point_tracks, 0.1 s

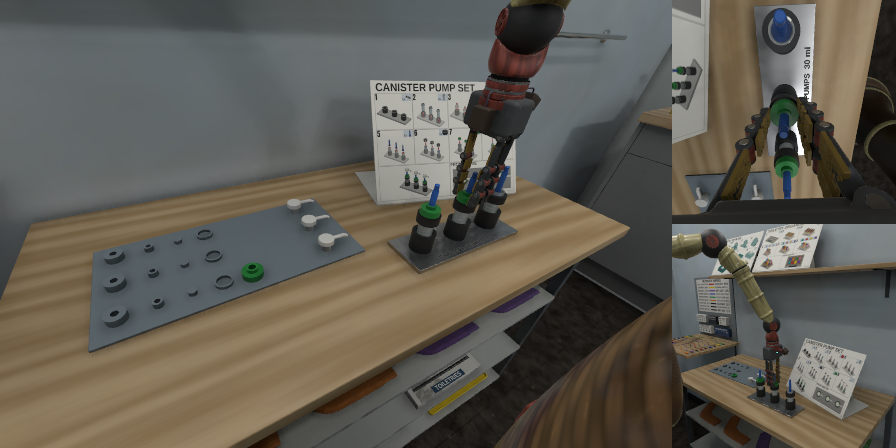R 266 -68 604, -6 81 58, 49 53 -69, 35. Base. Camera 397, 6 -82 -57
0: (489.5, 129.4, 0.534)
1: (457.6, 183.0, 0.623)
2: (479.9, 195.5, 0.585)
base: (0.000, 0.000, 0.000)

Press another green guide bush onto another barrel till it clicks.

0: (488.5, 132.3, 0.538)
1: (453.9, 183.6, 0.632)
2: (482.4, 199.9, 0.582)
